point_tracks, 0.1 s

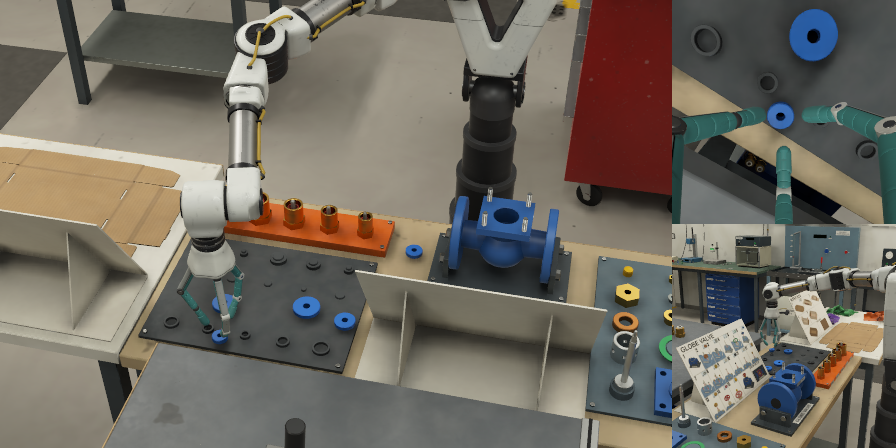R -221 186 1944, 2 76 65, 99 9 -13, 40, tips 0 -26 199, 23 13 199, -23 13 199. Base. Camera 1445, -2 -76 -65
0: (212.4, 274.8, 1.866)
1: (203.4, 319.2, 1.948)
2: (234.1, 322.3, 1.940)
3: (0.000, -0.026, 0.199)
4: (0.023, 0.013, 0.199)
5: (-0.023, 0.013, 0.199)
base: (0.000, 0.000, 0.000)

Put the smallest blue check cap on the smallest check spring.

0: (212.1, 276.5, 1.868)
1: (203.0, 320.8, 1.950)
2: (233.7, 323.9, 1.942)
